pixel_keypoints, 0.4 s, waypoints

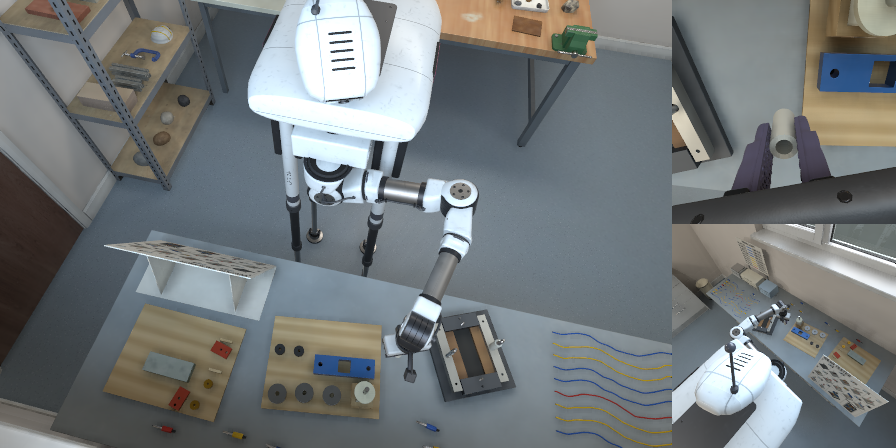R 174 347 1103, -3 49 87, -98 13 -11, 21. Base. Camera 1284, 3 -49 -87

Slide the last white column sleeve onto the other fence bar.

R638664490627679490620681493 B500500500
